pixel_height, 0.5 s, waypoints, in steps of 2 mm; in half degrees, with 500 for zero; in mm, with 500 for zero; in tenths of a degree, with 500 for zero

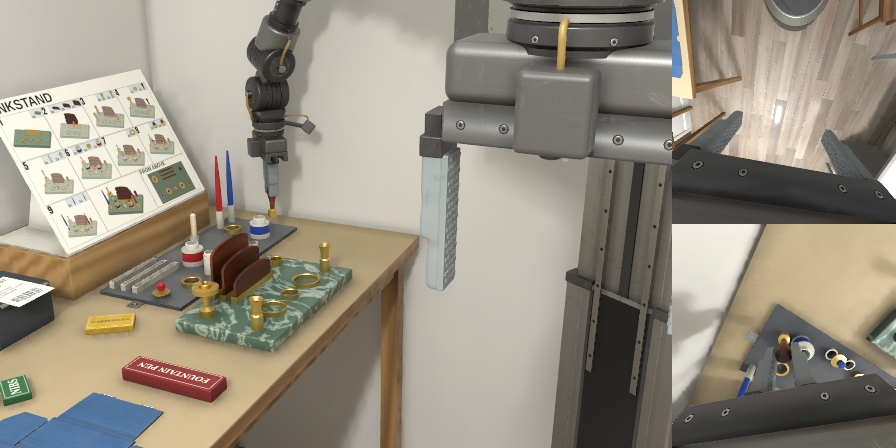R -146 494 1589, 0 100 0, 35 0 -94, 21. L 109 164 359, 0 100 0, 89 0 -45, 110. Base. Camera 1398, 0 34 94, 100 1 0

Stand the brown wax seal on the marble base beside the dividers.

R271191466500500500493 L555283617500500500500 B500500500
